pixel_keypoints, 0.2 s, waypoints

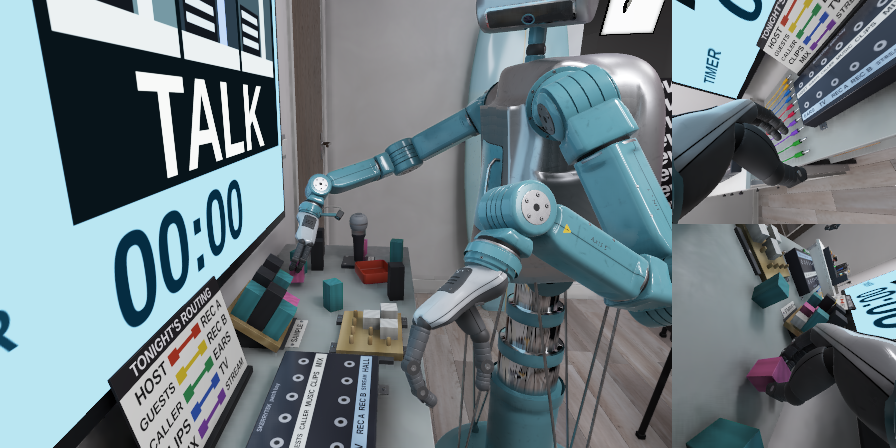R -105 110 1165, -35 90 26, 0 27 -96, 30, tips 15 23 124, 21 68 125, 4 68 125. L 137 187 501, 11 99 -7, 96 -9 27, 58, tips 15 -10 124, 21 -83 125, 4 -84 125. Base. Camera 482, -1 -96 -27

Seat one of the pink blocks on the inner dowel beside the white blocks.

R477479478463538472462545484t503530490i499482494m500489497 L603585500t500500500i500500500
